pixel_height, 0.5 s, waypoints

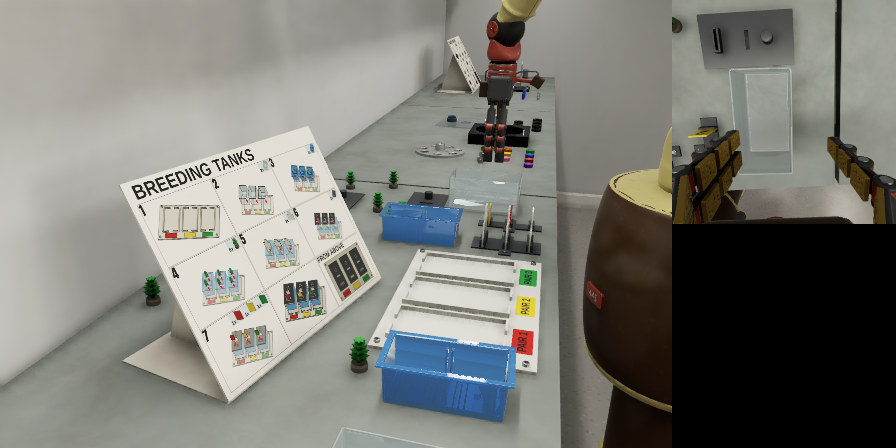R 377 347 1443, 0 100 0, 32 0 95, 102. Base. Camera 479, 0 34 94, 100 1 0

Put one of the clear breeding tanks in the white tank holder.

R487157123500501500500 B500500500
